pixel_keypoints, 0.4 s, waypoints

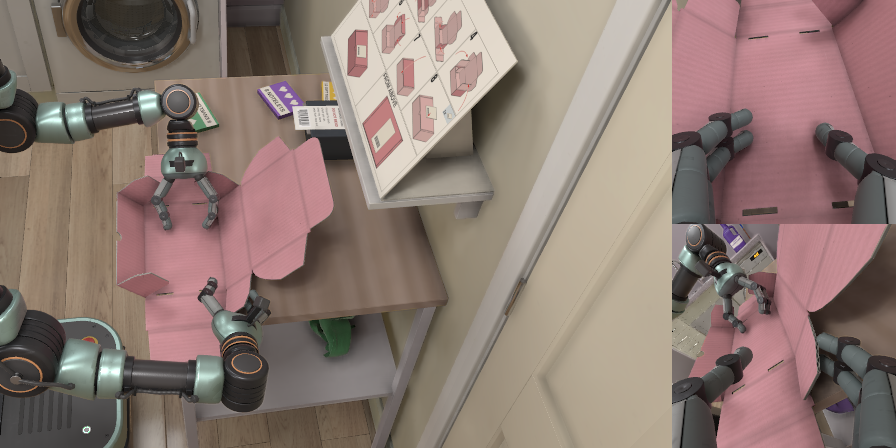R -187 124 1326, -20 -50 84, 80 41 43, 61, tips 0 -39 146, 12 39 146, -12 38 147. L -296 -5 1469, 4 99 11, -100 4 -4, 60, tips 0 40 146, 12 -38 146, -12 -38 147. Base. Camera 1967, 10 -64 -76

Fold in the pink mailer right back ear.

R371612518350541518392568516t500499500i500498501m500500500 L346415508333505509370502509t500500502i500500500m500502500 B500500500
